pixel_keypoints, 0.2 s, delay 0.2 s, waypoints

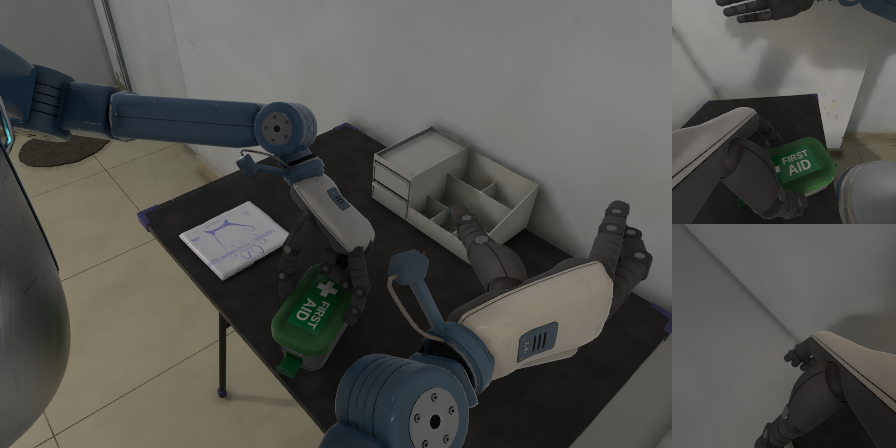R 219 -6 574, 20 -57 80, 97 3 -22, 136, tips 21 -15 175, 30 148 177, 6 149 178, -18 150 173, -40 147 146. L -26 121 839, -22 92 34, -90 -32 30, 63, tips 23 -10 177, 21 -123 178, 9 -64 89, -14 -61 80, -31 -59 72. Camera 1454, 0 -76 -65

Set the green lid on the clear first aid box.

R712601500625488500776493500 L501517500465604500503628508t499483500i502515500m500501500r499500500l501500500
